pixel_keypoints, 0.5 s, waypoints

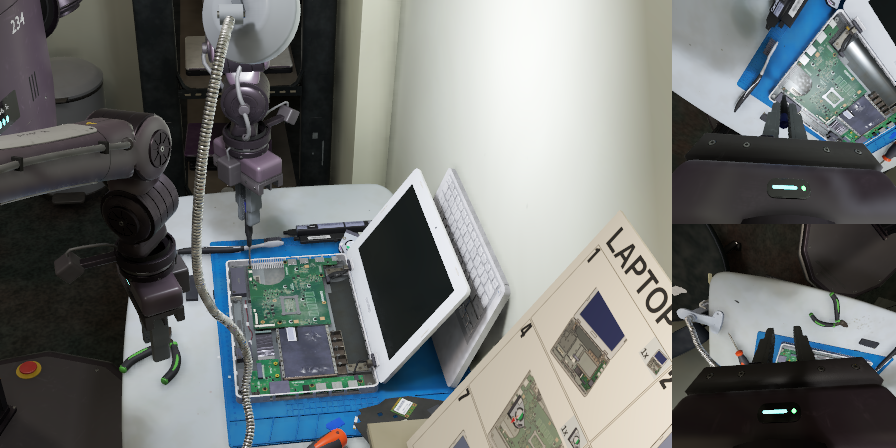R -224 146 1084, -4 81 59, -47 -54 70, 26. L -136 -15 1363, -4 81 59, 68 45 -58, 11. Base. Camera 916, 4 -81 -59

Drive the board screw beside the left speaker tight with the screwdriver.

R312562500 L410383499419483505406480492 B500500500
